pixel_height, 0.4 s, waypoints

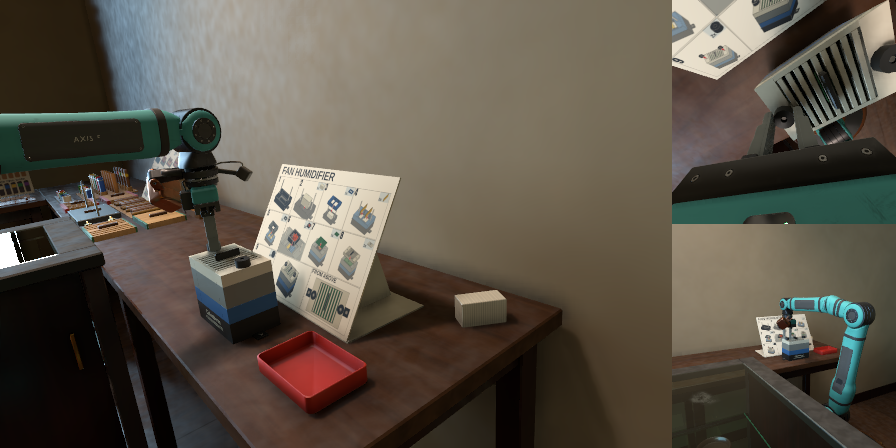R -277 255 853, 0 100 0, 32 0 -95, 27. Camera 407, -3 27 96, 100 10 0

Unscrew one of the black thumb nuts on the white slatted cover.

R212241152500522500510
